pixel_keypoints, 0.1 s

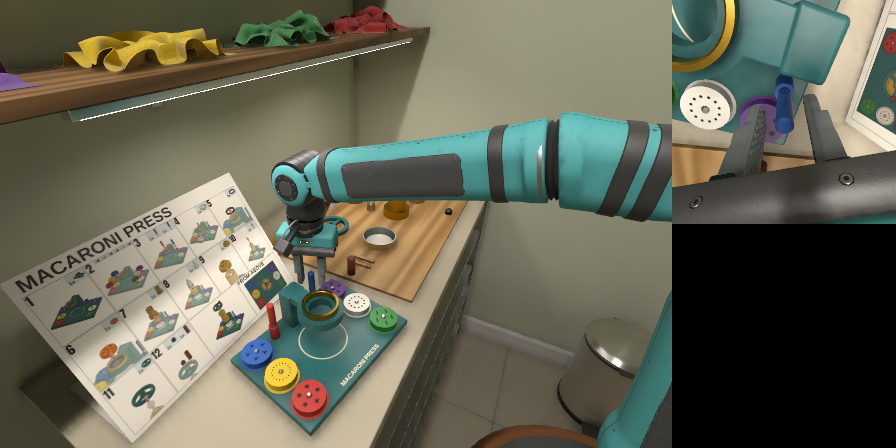R -51 111 712, 4 85 52, -98 -6 17, 33. Camera 559, -4 -85 -52

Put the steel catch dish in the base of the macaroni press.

R472485489489561491464559490
